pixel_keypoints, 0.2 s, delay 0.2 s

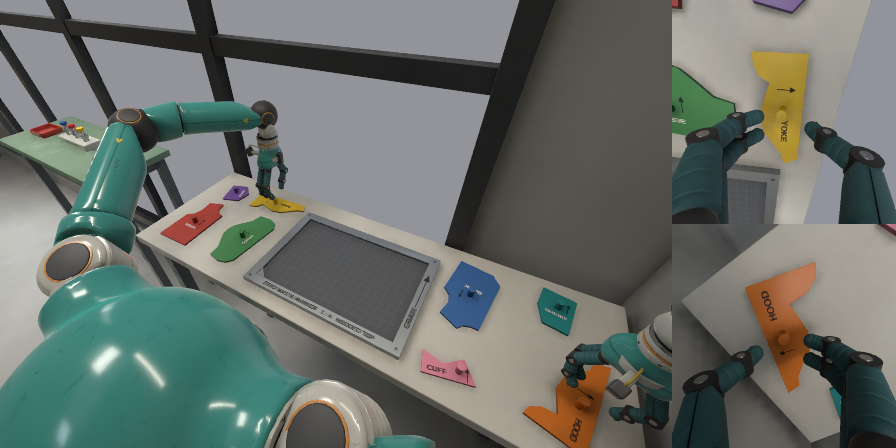R 424 275 492, 0 74 68, -52 -58 63, 44, tips 0 -32 145, 12 29 146, -12 29 146. L -191 -107 949, 0 77 63, 45 -56 69, 44, tips 0 32 145, 12 -30 146, -12 -30 146. Base. Camera 597, -2 -75 -66

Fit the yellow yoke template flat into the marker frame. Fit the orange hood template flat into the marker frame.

R808705505781782501736724507t500501500i500501500m500501500 L433397504446441507431458500t500500500i500499500m500499500 B500500500
